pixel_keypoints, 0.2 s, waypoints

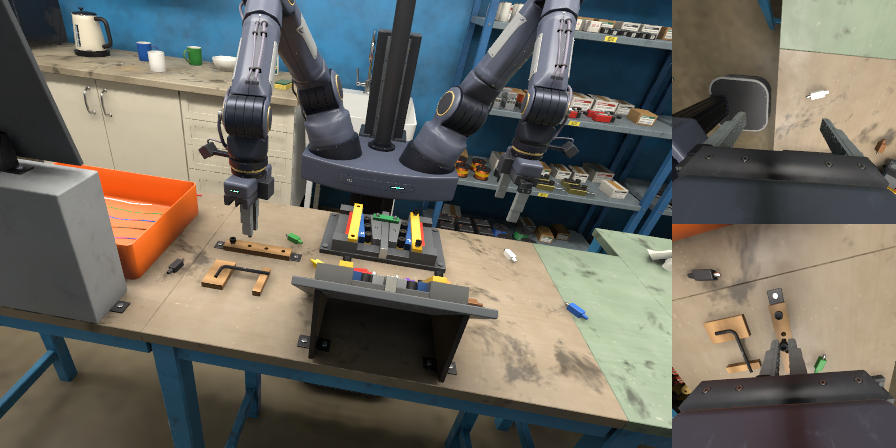R -174 5 772, -10 85 52, 25 -49 84, 12. L 395 -46 883, -11 84 52, -14 51 -85, 108. Base. Camera 487, 10 -85 -52

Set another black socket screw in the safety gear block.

R416396475416485484416478471 L687396499675490500662451500 B499500500
